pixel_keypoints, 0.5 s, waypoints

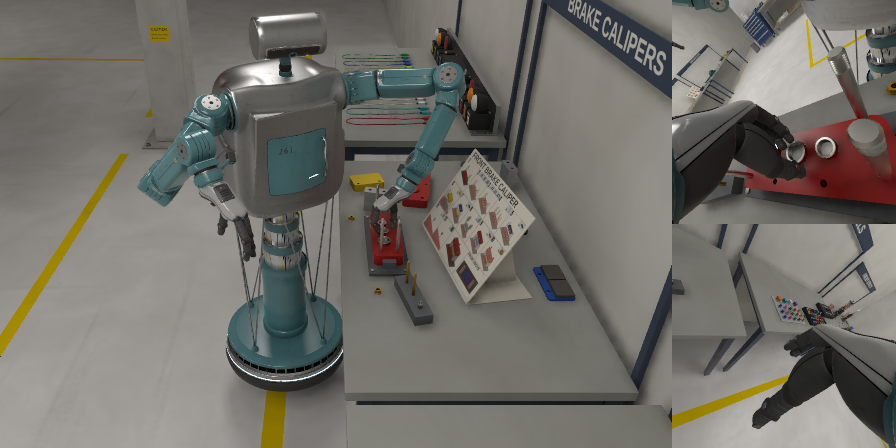R -222 39 1362, -1 85 53, 65 41 -64, 96, tips 15 -12 123, 21 106 124, 4 106 125. L 146 10 1887, -1 86 52, 86 -25 44, 33, tips 15 -15 127, 23 -64 126, 6 -62 125. Base. Camera 1074, 1 -85 -53

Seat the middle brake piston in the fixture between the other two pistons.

R395454500t500500500 L550444495553493494541499496t500487498i500499499m500496500 B500500500
